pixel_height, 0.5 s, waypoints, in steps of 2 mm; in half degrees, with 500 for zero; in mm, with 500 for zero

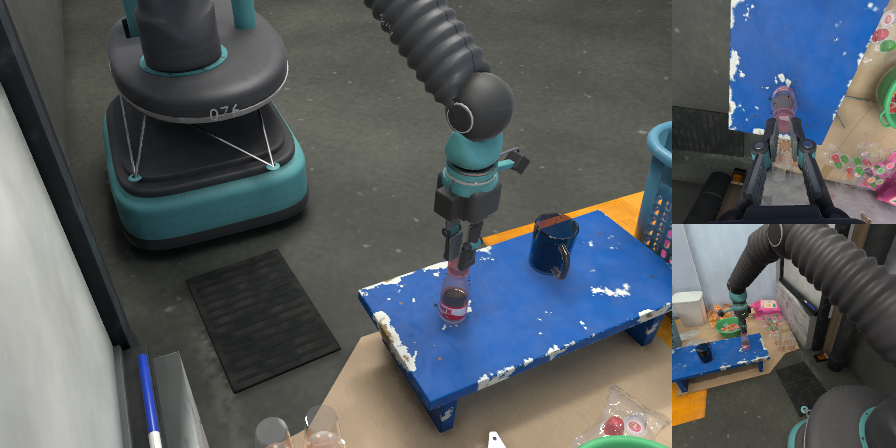R 157 573 624, 0 100 0, 61 0 -79, 14. Camera 836, -2 63 77, 100 3 0

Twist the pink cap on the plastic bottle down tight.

R455263120500500501500
